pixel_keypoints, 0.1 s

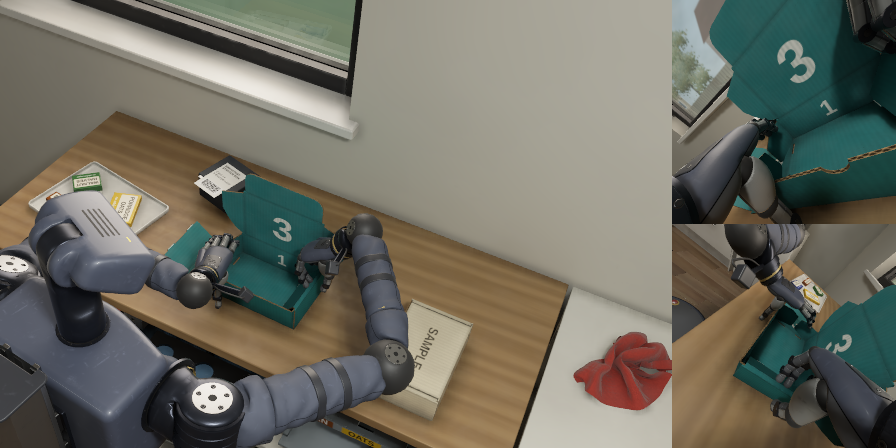R -46 132 1699, -2 74 68, -88 -34 34, 24, tips 15 27 125, 23 66 125, 6 66 125, -10 40 65, -22 39 59. L -253 116 1778, 0 37 93, -19 91 -37, 96, tips 15 29 113, 21 -122 113, 4 -123 114, -12 -124 111, -29 -119 90. Base. Camera 2160, 8 -71 -70

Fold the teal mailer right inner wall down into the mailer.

R481538508487600508473591507t500500500i500500500m500500500r500500500l500500500 L384548504385610502397542504t500500500i500500500m501512504r501500500l501501501 B500500500
